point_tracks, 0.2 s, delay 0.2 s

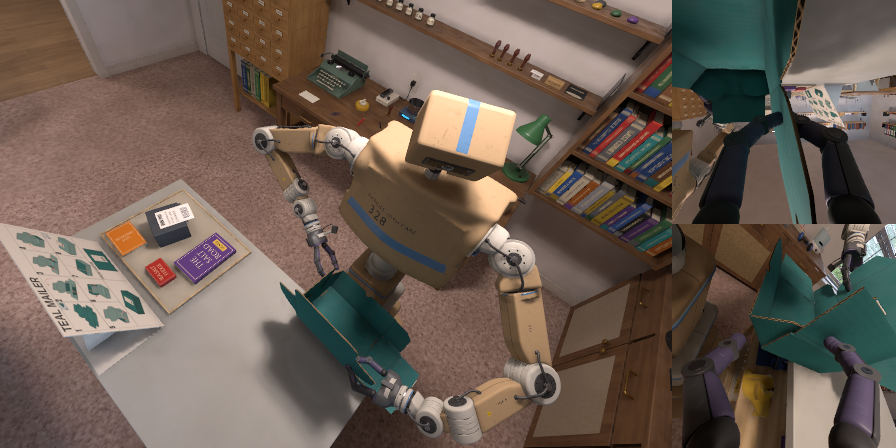R -21 161 1080, 38 92 -7, -40 10 -91, 93, tips 0 -54 146, 0 56 146. L 41 397 864, -81 -29 50, -56 63 -54, 0, tips 0 6 145, 0 -7 145. Base. Camera 1932, 15 -59 -79
0: (316.1, 237.2, 1.087)
1: (335.4, 265.4, 1.131)
2: (321.9, 273.0, 1.028)
3: (0.000, -0.054, 0.146)
4: (0.000, 0.056, 0.146)
10: (388.1, 388.8, 0.803)
11: (347.6, 367.9, 0.858)
12: (351.4, 361.6, 0.869)
13: (0.000, 0.006, 0.145)
14: (0.000, -0.007, 0.145)
base: (0.000, 0.000, 0.000)

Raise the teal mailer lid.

0: (324.0, 238.7, 1.109)
1: (342.1, 269.6, 1.136)
2: (323.1, 272.7, 1.029)
3: (0.000, -0.059, 0.146)
4: (0.000, 0.063, 0.147)
10: (387.9, 388.7, 0.804)
11: (347.5, 368.0, 0.860)
12: (351.3, 361.7, 0.870)
13: (0.000, -0.018, 0.130)
14: (0.000, 0.026, 0.124)
